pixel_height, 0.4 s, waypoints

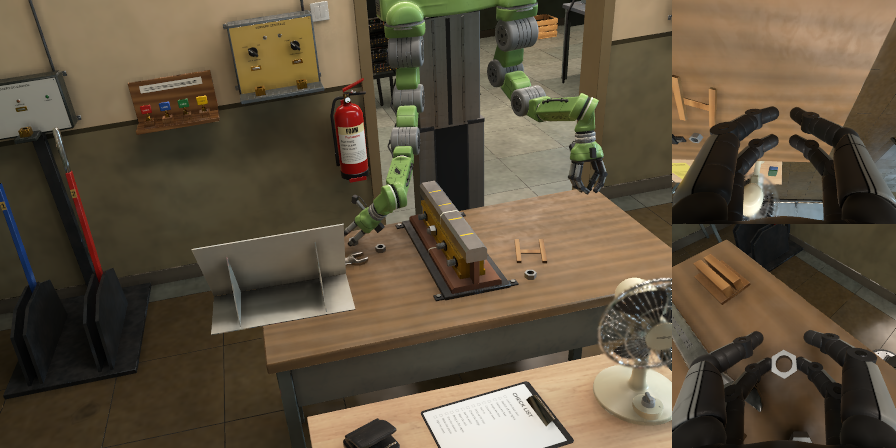R -72 1053 1815, -59 71 38, 55 0 84, 44, tips 18 -30 147, 18 30 146, -18 20 149, -18 -21 149. L 693 950 1783, 4 97 -26, 99 0 16, 11, tips 18 14 147, 18 -14 147, -18 -14 146, -18 14 146. Base. Camera 1099, -6 48 87, 99 12 0

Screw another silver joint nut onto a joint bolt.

R350230062500500500500t500500500i500500500m500486496r500514496 L587187150500500500499t500500500i500499500m500500500r500501501 B500500500
